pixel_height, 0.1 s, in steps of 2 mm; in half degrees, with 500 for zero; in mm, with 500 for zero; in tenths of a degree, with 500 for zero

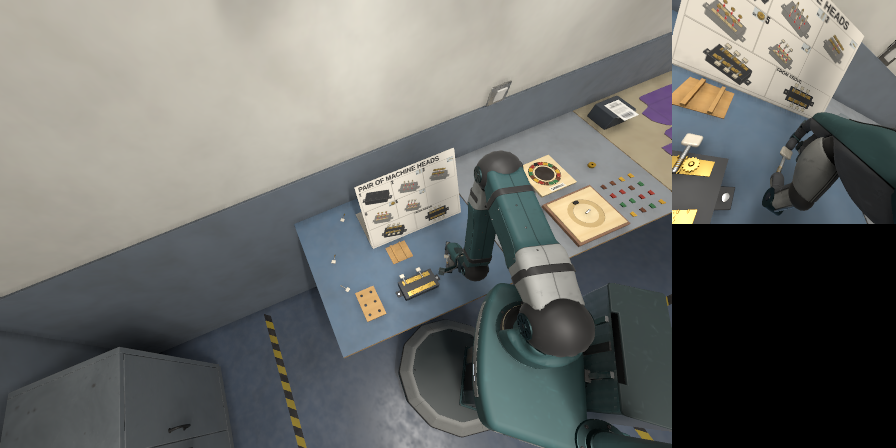R 279 1152 452, -12 99 0, 10 2 100, 25, tips 16 20 107, 17 74 107, 6 45 63. Base. Camera 1205, -12 87 49, 99 13 0

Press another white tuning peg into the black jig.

R433263026499483499485t500505499i500497499m500500500 B500500500
